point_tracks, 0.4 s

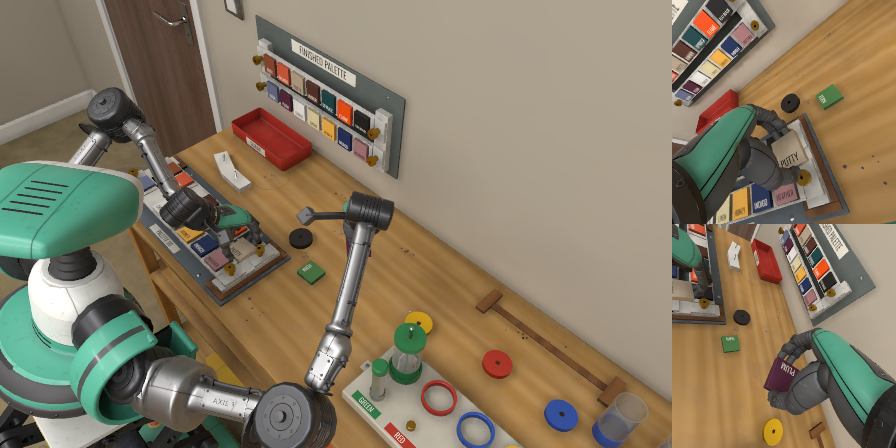R 35 37 1075, 1 68 73, -5 -73 68, 46, tips 15 16 124, 24 76 125, 6 76 126, -10 43 56, -22 42 51. L -211 53 1221, 0 68 73, -67 54 -51, 46, tips 15 -16 124, 24 -77 125, 6 -77 125, -10 -43 56, -22 -42 51. Base. Camera 1042, -1 -68 -73
0: (353.9, 198.0, 0.988)
1: (354.1, 254.5, 1.053)
2: (351.8, 229.3, 1.098)
3: (0.015, 0.016, 0.124)
4: (0.024, 0.076, 0.125)
5: (0.006, 0.076, 0.126)
6: (-0.010, 0.043, 0.056)
7: (-0.022, 0.042, 0.051)
10: (233.0, 208.8, 1.134)
11: (229.0, 254.9, 1.205)
12: (251.3, 238.4, 1.238)
13: (0.015, -0.016, 0.124)
14: (0.024, -0.077, 0.125)
15: (0.006, -0.077, 0.125)
16: (-0.010, -0.043, 0.056)
17: (-0.022, -0.042, 0.051)
base: (0.000, 0.000, 0.000)

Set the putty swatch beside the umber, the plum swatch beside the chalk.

0: (353.7, 197.7, 0.988)
1: (353.7, 251.4, 1.058)
2: (351.9, 231.9, 1.093)
3: (0.016, 0.035, 0.121)
4: (0.024, 0.066, 0.123)
5: (0.006, 0.066, 0.123)
7: (-0.021, 0.041, 0.051)
10: (232.8, 208.6, 1.134)
11: (231.5, 252.9, 1.209)
12: (248.8, 240.1, 1.234)
13: (0.016, -0.037, 0.120)
14: (0.023, -0.066, 0.124)
15: (0.006, -0.066, 0.122)
16: (-0.011, -0.043, 0.056)
base: (0.000, 0.118, 0.000)
